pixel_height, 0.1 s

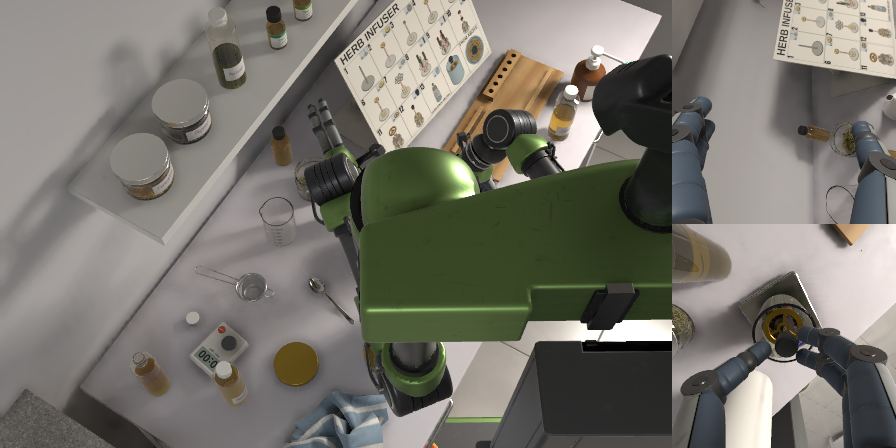R 204 1457 877, 5 100 3, 97 -6 22, 23, tips 0 -21 145, 12 21 147, -12 18 145. L -58 1283 917, -13 36 92, 43 86 -27, 126, tips 0 75 145, 12 -74 147, -12 -74 147. Base. Camera 1588, -4 87 49, 100 5 0

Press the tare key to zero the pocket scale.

R466198131500500500546t500474501i500525500m500527501 L335136305 B500500500
